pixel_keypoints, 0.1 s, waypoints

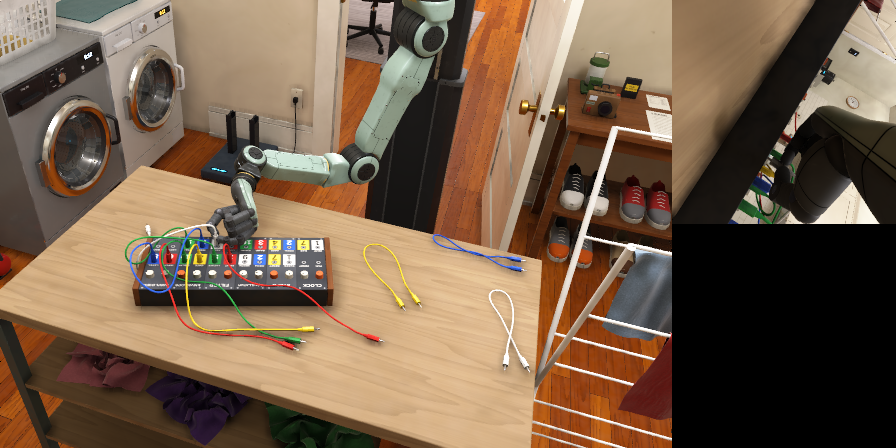R -291 34 1430, -67 55 -50, 74 48 -47, 0, tips 24 43 129, 25 66 132, 8 55 75, -13 52 66. Base. Camera 993, 6 -79 -60

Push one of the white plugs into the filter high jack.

R416481501377519502382526502t502512494i502489494m500500501r500500500 B500500500
